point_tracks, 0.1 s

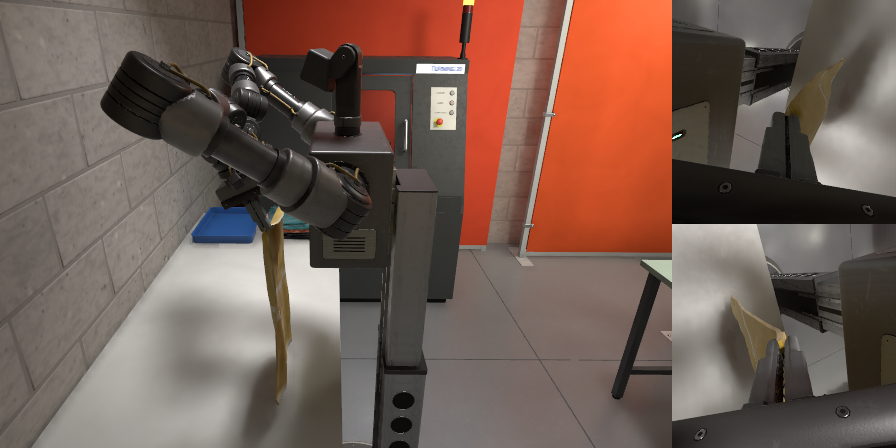R -161 -66 1273, 41 84 35, 91 -38 -16, 4. L -164 2 1029, 41 84 35, -91 38 16, 1. Base. Camera 934, 1 -92 -39
0: (257.9, 161.9, 1.231)
1: (274.2, 201.3, 1.275)
2: (281.7, 198.0, 1.271)
10: (237.6, 177.7, 0.986)
11: (259.1, 225.5, 1.030)
12: (267.4, 222.0, 1.027)
base: (0.000, 0.000, 0.000)

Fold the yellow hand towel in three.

0: (257.8, 161.9, 1.231)
1: (274.7, 201.0, 1.275)
2: (281.3, 198.2, 1.271)
10: (237.6, 177.6, 0.986)
11: (259.3, 225.4, 1.030)
12: (267.2, 222.0, 1.027)
